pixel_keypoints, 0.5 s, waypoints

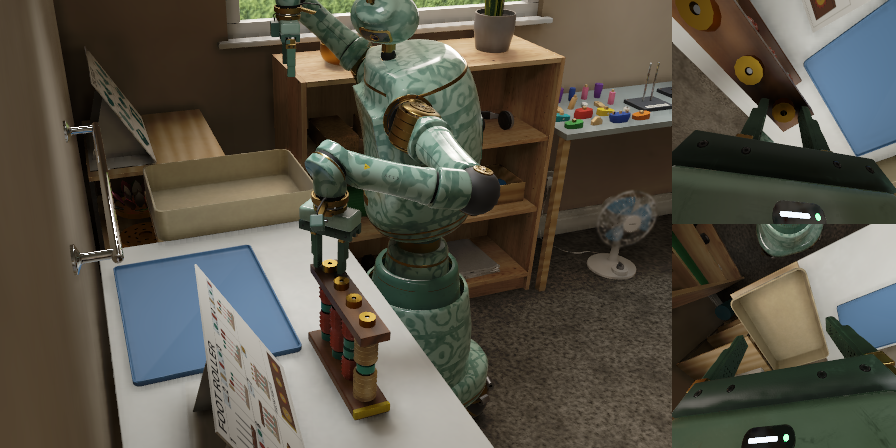R -123 -412 1876, -2 88 47, 16 47 -87, 110. L -12 77 1410, -1 88 47, -88 -23 42, 42. Base. Camera 933, 1 -88 -47

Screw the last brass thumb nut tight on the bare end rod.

R451193500 L493475499479563480506550519 B500500500
